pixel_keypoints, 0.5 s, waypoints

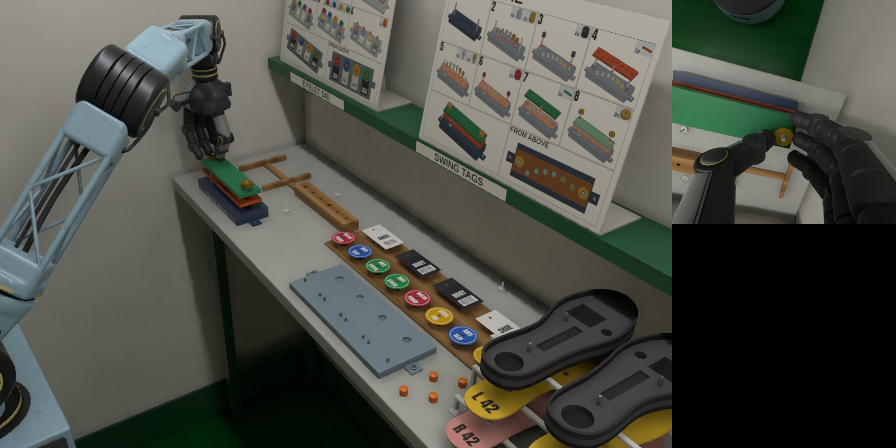R -295 -179 1656, 2 86 51, -69 -36 63, 21, tips 0 -23 176, 30 17 177, 0 21 178, -30 16 177. Base. Camera 783, -1 -86 -51

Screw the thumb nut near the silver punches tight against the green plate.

R371316501375390502378384500t500508497i500501500m500494499r500501500 B500500500
